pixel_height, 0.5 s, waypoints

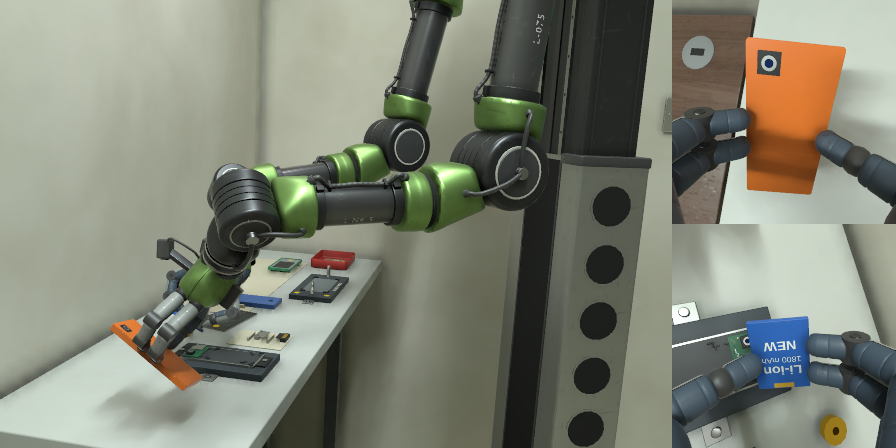R -228 344 1034, -50 79 -35, -85 -36 40, 30, tips 0 -24 129, 12 23 131, -12 23 131. L -217 316 816, -56 82 -9, 15 21 97, 45, tips 0 31 129, 12 -31 131, -12 -31 131. Base. Camera 410, 1 17 99, 100 -5 0

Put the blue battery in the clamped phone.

R203322066539439508485t500508497i500496498m500496498 L148358094497499499485t500477489i500520491m500520491 B499500500
